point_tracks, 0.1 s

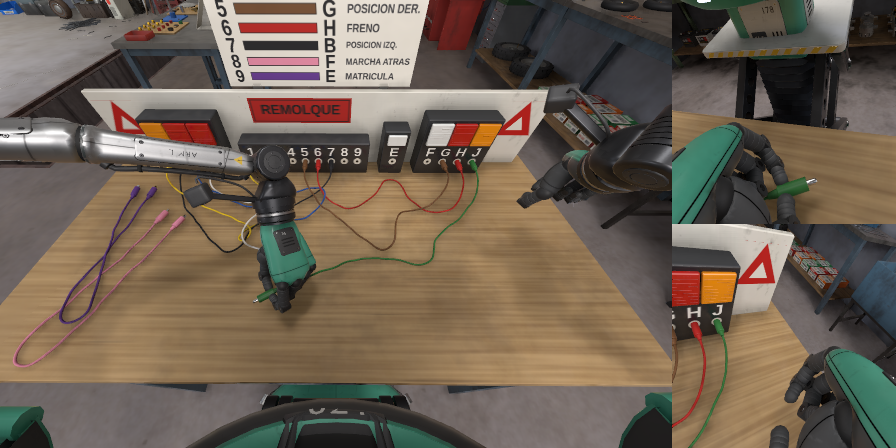R 349 -51 436, -16 43 89, 77 -51 39, 13, tips 17 27 106, 17 67 108, 6 43 74, -10 40 66, -21 39 60. L -111 126 416, -31 75 59, -60 -64 49, 1, tips 18 -34 106, 20 -56 107, 6 -44 66, -9 -40 59, -21 -40 54. Base. Head 0 46. Camera 451, 0 -61 -79
0: (602.1, 148.2, 0.330)
1: (522.2, 199.2, 0.430)
2: (530.3, 190.9, 0.443)
3: (0.017, 0.027, 0.106)
4: (0.017, 0.067, 0.108)
5: (0.006, 0.043, 0.074)
6: (-0.010, 0.040, 0.066)
7: (-0.021, 0.039, 0.060)
10: (283.5, 248.0, 0.345)
11: (268.5, 290.6, 0.421)
12: (274.0, 299.8, 0.411)
13: (0.018, -0.034, 0.106)
14: (0.020, -0.056, 0.107)
15: (0.006, -0.044, 0.066)
16: (-0.009, -0.040, 0.059)
17: (-0.021, -0.040, 0.054)
base: (0.000, 0.000, 0.000)
head: (0.000, 0.799)

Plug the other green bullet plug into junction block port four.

0: (601.8, 148.1, 0.330)
1: (522.0, 199.1, 0.430)
2: (530.1, 190.9, 0.443)
3: (0.018, 0.027, 0.106)
4: (0.017, 0.066, 0.108)
5: (0.006, 0.044, 0.074)
7: (-0.021, 0.039, 0.059)
10: (283.4, 247.3, 0.344)
11: (268.4, 290.3, 0.420)
12: (273.8, 299.3, 0.410)
13: (0.019, -0.043, 0.101)
14: (0.021, -0.048, 0.103)
15: (0.006, -0.044, 0.064)
16: (-0.009, -0.041, 0.057)
17: (-0.021, -0.041, 0.053)
